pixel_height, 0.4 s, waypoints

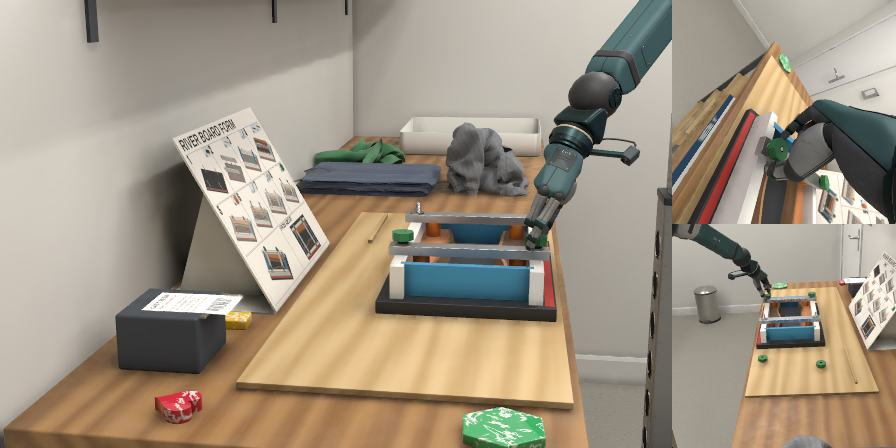R 296 349 1388, -29 95 13, -44 -2 -90, 27, tips 15 18 124, 15 76 125, 6 43 74. Base. Camera 462, 0 23 97, 100 1 0

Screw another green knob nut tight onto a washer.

R537236113509479518499t499500500i500500500m500500500 B500500500
